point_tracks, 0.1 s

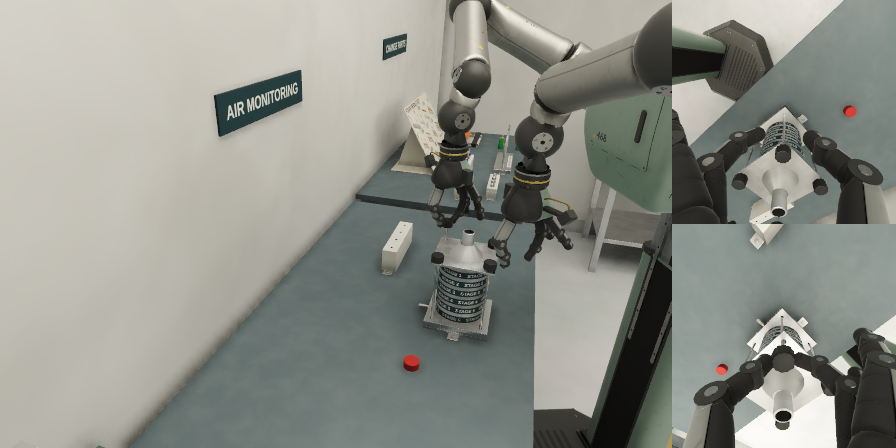R 258 -13 1078, 3 90 44, 88 -23 42, 19, tips 0 -20 144, 23 78 145, 0 17 145, -23 78 145. L 347 61 894, 2 90 44, -92 19 -35, 40, tips 0 30 145, 23 -102 129, 0 -28 147, -23 -102 129. Base. Camera 681, -1 -90 -43
0: (451.1, 168.0, 1.025)
1: (440.3, 219.5, 1.069)
2: (453.5, 215.6, 1.086)
3: (0.000, -0.020, 0.144)
4: (0.023, 0.078, 0.145)
5: (0.000, 0.017, 0.145)
6: (-0.023, 0.078, 0.145)
10: (526.9, 197.2, 0.841)
11: (504.5, 258.6, 0.883)
12: (528.8, 251.7, 0.904)
13: (0.000, 0.030, 0.145)
14: (0.023, -0.102, 0.129)
15: (0.000, -0.028, 0.147)
16: (-0.023, -0.102, 0.129)
base: (0.000, 0.000, 0.000)

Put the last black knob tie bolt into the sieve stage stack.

0: (450.9, 172.6, 1.029)
1: (442.6, 223.0, 1.076)
2: (450.9, 220.5, 1.087)
3: (0.000, -0.004, 0.138)
5: (0.000, -0.008, 0.134)
10: (526.9, 197.3, 0.840)
11: (504.5, 258.7, 0.883)
12: (528.8, 251.8, 0.904)
13: (0.000, 0.030, 0.144)
14: (0.023, -0.102, 0.130)
